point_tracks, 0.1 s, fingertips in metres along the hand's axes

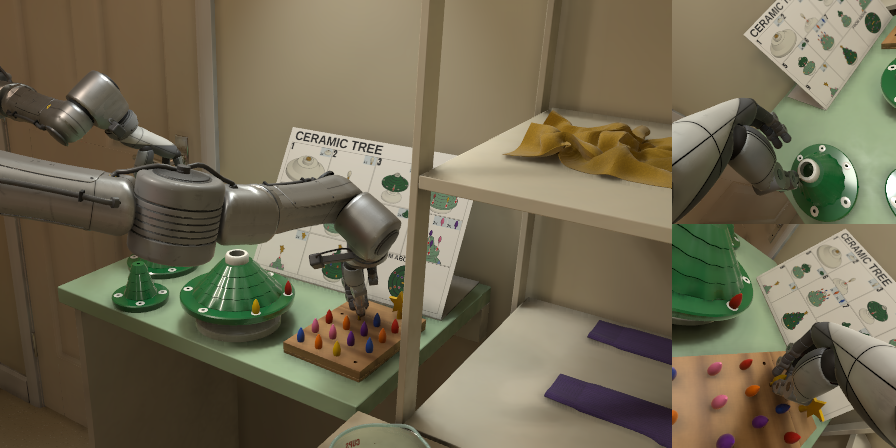R 41 139 1321, 12 88 46, -16 -44 88, 3, tips 17 41 134, 26 61 136, 6 59 135, -11 45 62. L -347 -58 1521, -3 93 36, -82 19 -54, 43, tips 14 -21 134, 26 -80 136, 7 -80 135, -11 -43 71. Base. Camera 655, 2 -93 -36
0: (351.0, 243.5, 1.265)
1: (359.8, 307.4, 1.310)
2: (357.4, 300.3, 1.331)
3 thumb: (0.017, 0.041, 0.134)
4 index: (0.026, 0.061, 0.136)
5 middle: (0.006, 0.059, 0.135)
6 ring: (-0.011, 0.045, 0.062)
10: (157.1, 135.2, 1.478)
11: (145.5, 196.5, 1.504)
12: (175.2, 191.3, 1.538)
13 thumb: (0.014, -0.021, 0.134)
14 index: (0.026, -0.080, 0.136)
15 middle: (0.007, -0.080, 0.135)
16 ring: (-0.011, -0.043, 0.071)
base: (0.000, 0.000, 0.000)

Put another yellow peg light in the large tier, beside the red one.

0: (345.6, 231.8, 1.263)
1: (354.2, 295.6, 1.310)
2: (351.8, 289.6, 1.328)
3 thumb: (0.017, 0.048, 0.132)
4 index: (0.025, 0.055, 0.134)
5 middle: (0.006, 0.057, 0.134)
6 ring: (-0.011, 0.047, 0.061)
10: (156.7, 135.0, 1.477)
11: (145.1, 196.4, 1.504)
12: (175.0, 191.1, 1.538)
13 thumb: (0.013, -0.021, 0.134)
14 index: (0.026, -0.081, 0.135)
16 ring: (-0.011, -0.044, 0.071)
